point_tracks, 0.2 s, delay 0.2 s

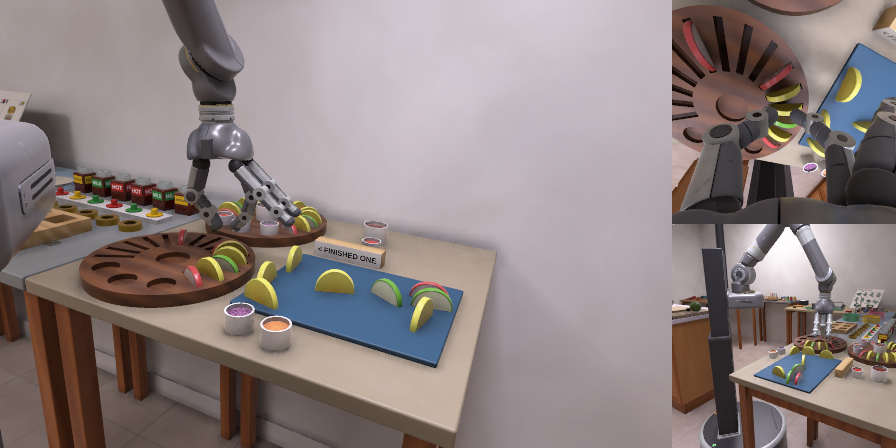R -202 -8 778, 1 96 29, 100 2 -9, 15, tips 0 -20 176, 30 123 159, 0 18 178, -30 123 159. Base. Camera 333, 7 -95 -29
0: (219.5, 153.0, 0.743)
1: (216.0, 218.2, 0.779)
2: (234.6, 218.6, 0.776)
3: (0.000, -0.020, 0.176)
4: (0.030, 0.123, 0.159)
5: (0.000, 0.018, 0.178)
6: (-0.030, 0.123, 0.159)
base: (0.000, 0.000, 0.000)

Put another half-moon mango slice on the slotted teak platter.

0: (257.0, 167.0, 0.691)
1: (253.3, 236.3, 0.728)
2: (272.1, 237.4, 0.719)
3: (0.000, -0.021, 0.176)
4: (0.030, 0.125, 0.157)
6: (-0.030, 0.125, 0.157)
